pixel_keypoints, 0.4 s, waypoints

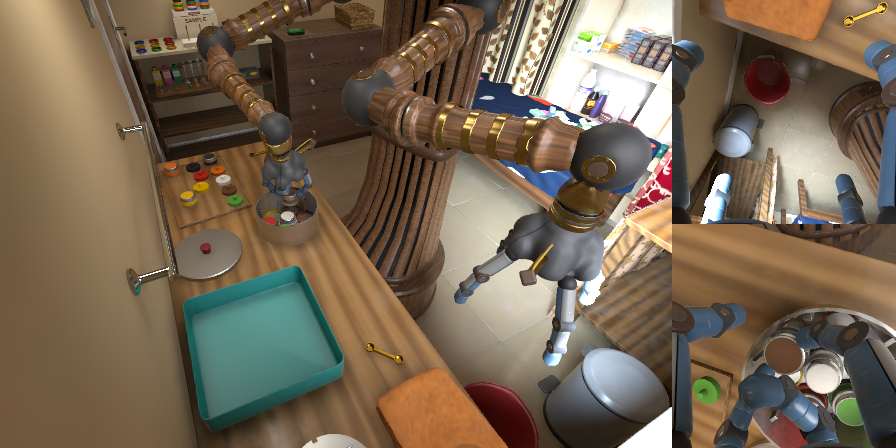R -149 -105 1160, 1 48 88, -6 88 -48, 19, tips 0 -64 179, 30 0 179, 0 -26 113, -30 1 179. L 330 126 633, -1 74 67, -100 -1 0, 195, tips 0 110 179, 110 0 179, 0 -110 179, -110 0 179. Base. Camera 798, 1 -74 -67

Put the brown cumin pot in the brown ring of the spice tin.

R449432524455455523453474520t500500500i493500497m500500500r507500497 L714535500
